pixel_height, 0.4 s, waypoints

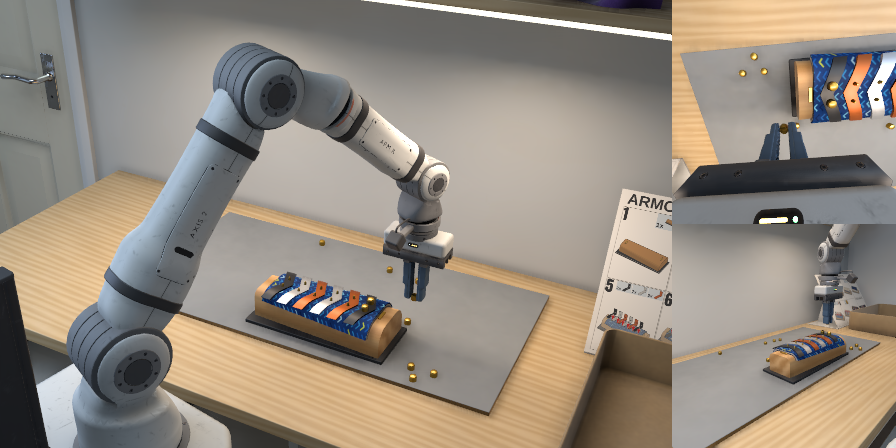R 149 785 1214, 0 100 0, -89 0 45, 12. Camera 896, 1 47 88, 100 -1 0

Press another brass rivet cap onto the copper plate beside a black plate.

R363281118500500501488
